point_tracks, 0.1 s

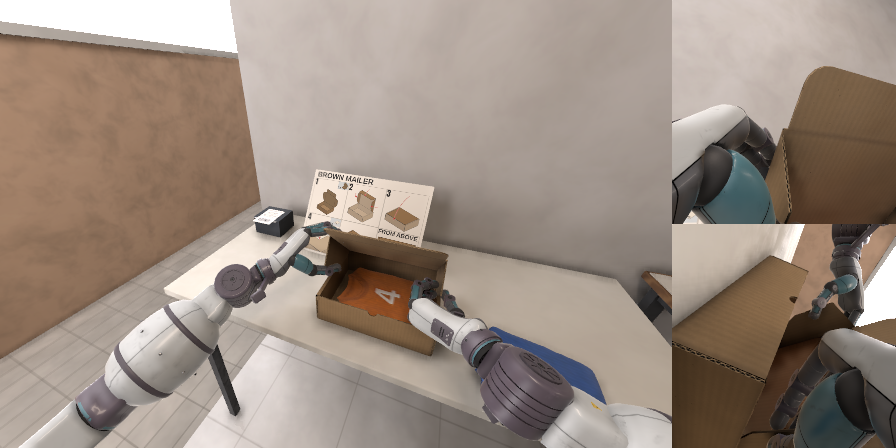R 227 159 587, 36 -28 89, -92 -23 30, 4, tips 21 36 152, 29 59 152, 4 61 153. L 2 77 658, 91 22 36, -18 97 -13, 55, tips 23 -24 152, 30 -99 155, 6 -99 155. Base. Head 17 29. Camera 548, 0 -87 -49
0: (431.8, 324.9, 0.480)
1: (438.3, 293.5, 0.583)
2: (427.6, 290.3, 0.590)
3: (0.021, 0.036, 0.152)
4: (0.029, 0.059, 0.152)
5: (0.004, 0.061, 0.153)
10: (291.2, 244.1, 0.615)
11: (333.3, 267.1, 0.654)
12: (338.5, 238.5, 0.663)
13: (0.023, -0.024, 0.152)
14: (0.030, -0.099, 0.155)
15: (0.006, -0.099, 0.155)
base: (0.000, 0.000, 0.000)
head: (0.291, 0.510)

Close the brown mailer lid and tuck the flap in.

0: (432.7, 338.0, 0.447)
1: (445.6, 304.1, 0.546)
2: (422.3, 296.9, 0.561)
3: (0.022, 0.026, 0.153)
4: (0.030, 0.080, 0.154)
5: (0.004, 0.078, 0.154)
10: (291.3, 244.1, 0.615)
11: (333.8, 264.6, 0.655)
12: (338.1, 241.7, 0.663)
13: (0.023, -0.050, 0.146)
14: (0.029, -0.073, 0.150)
15: (0.006, -0.084, 0.152)
